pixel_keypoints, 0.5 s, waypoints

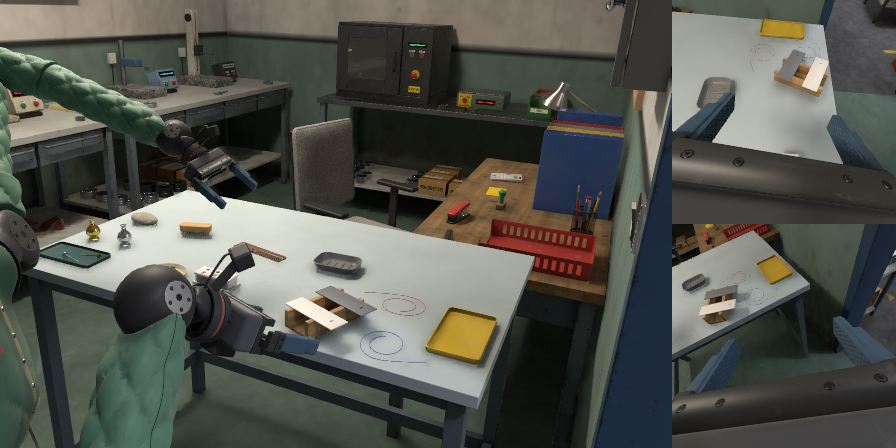R -77 144 822, 60 26 75, 71 27 -66, 110. L -236 -73 1419, 75 65 -12, -49 41 -77, 110. Camera 676, 3 -94 -35

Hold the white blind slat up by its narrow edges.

R444599618473649564502642642 L384424484404488493430467472
